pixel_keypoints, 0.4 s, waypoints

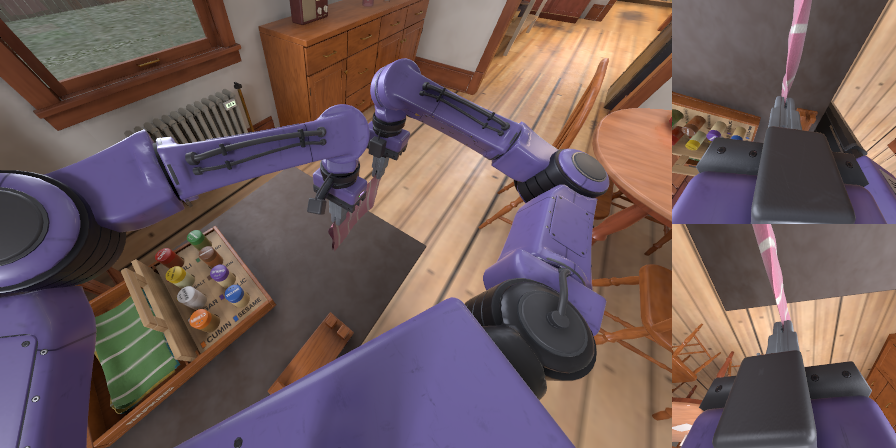R 113 -138 594, 0 58 81, -81 -48 34, 2. L 6 -16 511, -1 57 82, 80 49 -34, 2. Base. Head -25 55. Camera 636, 0 -57 -82

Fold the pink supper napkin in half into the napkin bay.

R541308454539383460529378464 L498375433503451444492443447 B500500500 E500500
